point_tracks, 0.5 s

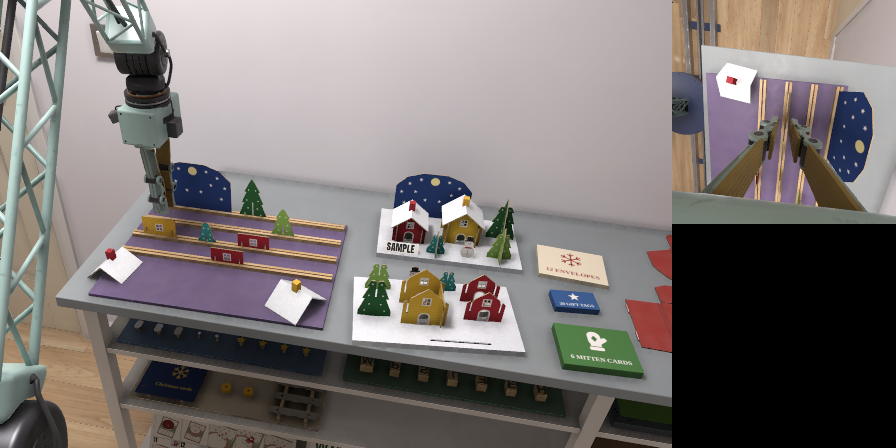R -390 -53 1329, -4 83 56, 20 -55 81, 22. Camera 857, 5 -82 -57
0: (155.4, 152.1, 1.261)
1: (158.4, 204.3, 1.311)
2: (166.5, 194.8, 1.346)

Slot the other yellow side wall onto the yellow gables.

0: (148.5, 157.8, 1.276)
1: (151.5, 209.0, 1.327)
2: (158.9, 199.2, 1.362)
